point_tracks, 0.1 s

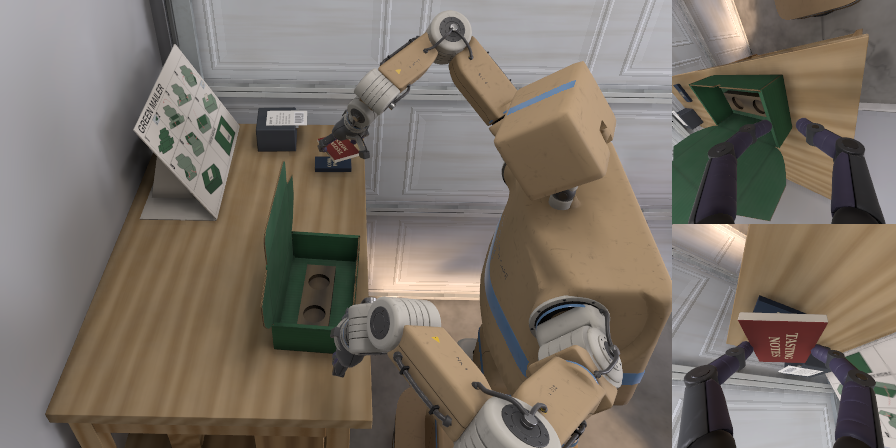R 7 -204 1560, -26 24 94, -90 28 -32, 68, tips 0 -44 146, 0 40 146. L 8 211 1070, -18 27 95, -21 93 -31, 28, tips 0 22 146, 0 -22 146. Base. Camera 1825, 1 -74 -67
0: (351.2, 125.5, 1.448)
1: (353.2, 139.6, 1.574)
2: (322.3, 147.7, 1.546)
3: (0.000, -0.044, 0.146)
4: (0.000, 0.040, 0.146)
10: (353.8, 336.2, 0.956)
11: (336.6, 356.0, 1.062)
12: (342.3, 329.3, 1.077)
13: (0.000, 0.022, 0.146)
14: (0.000, -0.022, 0.146)
base: (0.000, 0.000, 0.000)

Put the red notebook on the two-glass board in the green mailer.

0: (353.3, 137.2, 1.403)
1: (348.1, 151.9, 1.527)
2: (323.7, 161.3, 1.496)
3: (0.000, -0.031, 0.145)
4: (0.000, 0.021, 0.143)
10: (353.8, 336.4, 0.956)
11: (336.6, 356.3, 1.062)
12: (342.3, 329.3, 1.077)
14: (0.000, -0.022, 0.147)
